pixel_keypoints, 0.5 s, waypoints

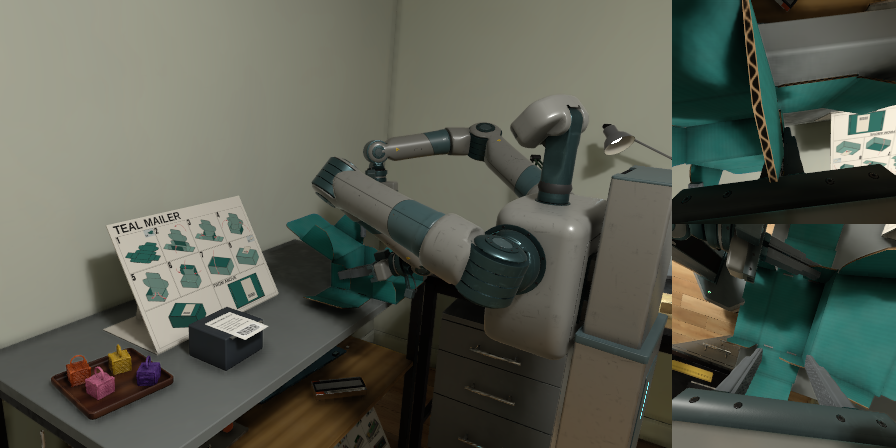R 129 31 1635, 2 99 16, -92 -5 39, 78. L 23 147 1502, -82 21 53, -50 21 -84, 2. Camera 1369, 5 -96 -27

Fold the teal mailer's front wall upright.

R541465517557519514532521515 L541566502505580504508578499
